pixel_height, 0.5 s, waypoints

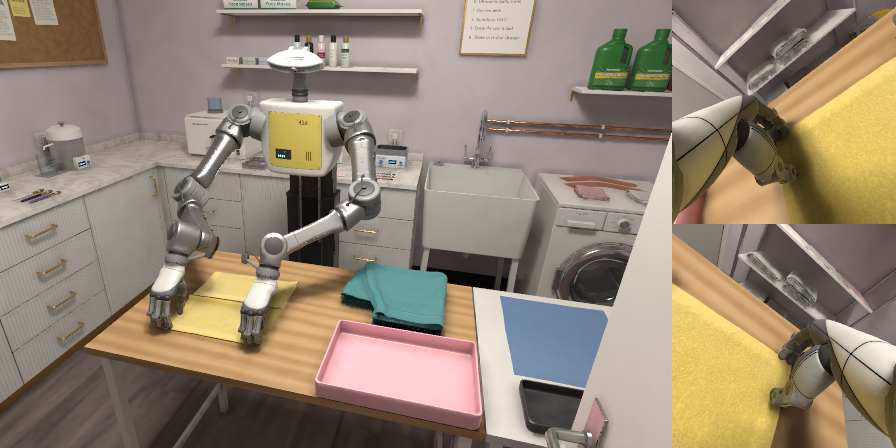R -447 711 966, -1 100 -2, -25 -2 -97, 48, tips 13 18 134, 25 83 136, 7 83 135, -11 83 131. L -208 712 907, -1 100 -2, 25 2 97, 48, tips 13 -18 134, 25 -83 135, 6 -83 135, -11 -83 131. Base. Camera 730, 1 40 92, 100 -2 0

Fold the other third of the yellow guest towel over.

R173317015500500500485t501506500i500489500m500492501r500490500 L254332014500500500484t501492501i500509500m501510500r500510500 B500500500
